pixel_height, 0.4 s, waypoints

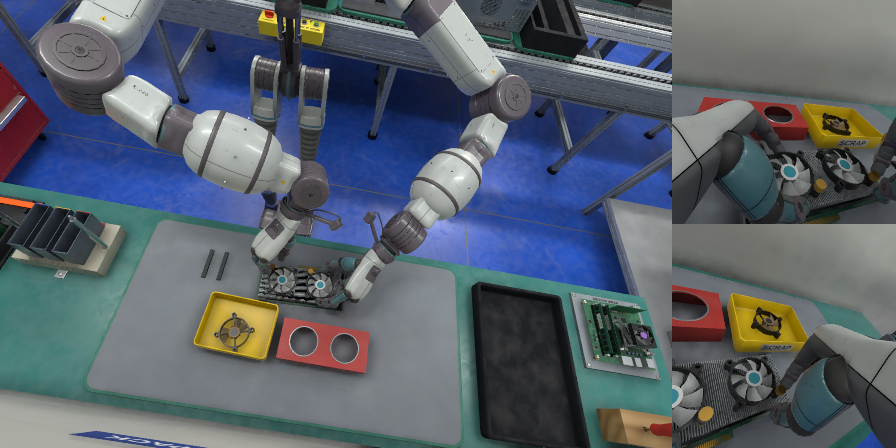R -60 824 332, 0 100 0, -77 -1 -64, 10, tips 22 39 153, 23 85 156, 9 54 93. L 72 846 276, -70 71 6, 11 3 99, 42, tips 28 -15 153, 24 -100 154, 9 -56 78. Camera 888, 11 87 48, 99 -12 0

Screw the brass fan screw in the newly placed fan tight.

R269271061501500500496t500499500i500492499m500500500 L322286025503500498485t494483498i499517498m500500500
